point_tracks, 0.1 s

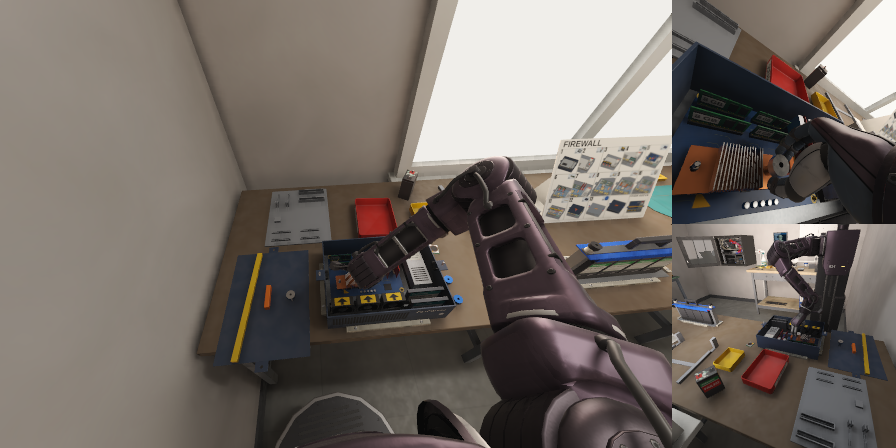R 95 148 679, 1 68 73, 44 -66 61, 26, tips 11 20 104, 20 58 105, 6 58 105, -9 35 48, -18 34 43. Base. Head -12 48. Camera 661, 0 -67 -74
0: (372.1, 249.2, 0.591)
1: (364.7, 279.9, 0.665)
2: (370.3, 267.5, 0.693)
3: (0.011, 0.020, 0.104)
4: (0.020, 0.058, 0.105)
5: (0.006, 0.058, 0.105)
6: (-0.009, 0.035, 0.048)
7: (-0.018, 0.034, 0.043)
base: (0.000, 0.000, 0.000)
head: (-0.210, 0.836)

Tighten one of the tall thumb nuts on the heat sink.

0: (372.5, 249.3, 0.590)
1: (368.2, 280.6, 0.663)
2: (366.8, 266.5, 0.695)
3: (0.012, 0.020, 0.104)
5: (0.006, 0.059, 0.105)
6: (-0.009, 0.034, 0.052)
7: (-0.018, 0.033, 0.045)
